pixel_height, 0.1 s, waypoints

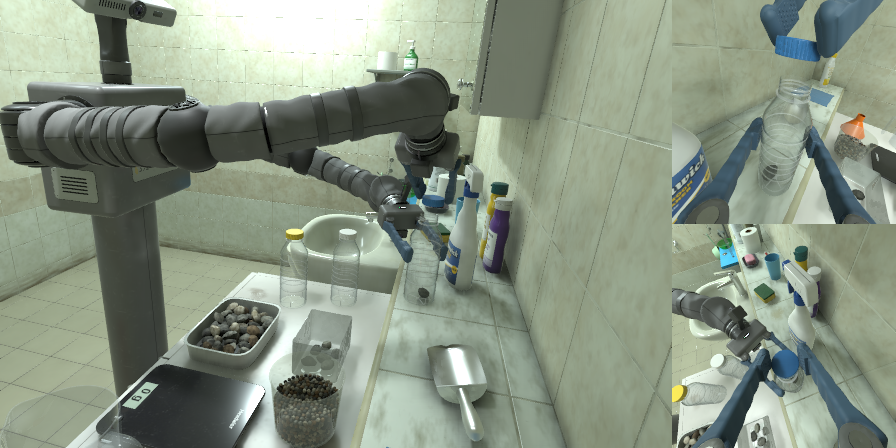R 205 193 796, 33 69 64, 89 1 -46, 40. L 200 320 794, 24 22 -95, -97 0 -25, 61. Camera 430, 2 32 95, 100 -6 0

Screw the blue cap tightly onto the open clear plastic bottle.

R433198223500496499492 L423252107500500500497
